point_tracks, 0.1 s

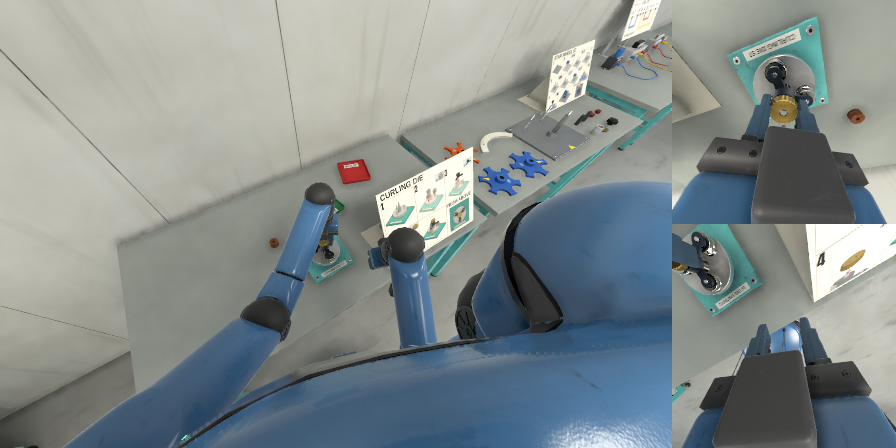R 129 111 725, -6 30 95, 98 -16 11, 44. L -41 56 825, 0 57 82, -100 2 -2, 37. Base. Camera 820, 0 -57 -82
0: (390.3, 253.4, 0.611)
1: (368.8, 262.9, 0.722)
2: (389.8, 258.9, 0.729)
10: (320.9, 219.0, 0.726)
11: (314.1, 240.1, 0.825)
12: (331.2, 239.7, 0.826)
base: (0.000, 0.000, 0.000)

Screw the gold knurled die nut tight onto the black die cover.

0: (390.3, 253.4, 0.611)
1: (368.8, 262.9, 0.722)
2: (389.7, 258.9, 0.729)
10: (320.9, 219.0, 0.727)
11: (312.5, 239.5, 0.826)
12: (332.8, 240.3, 0.825)
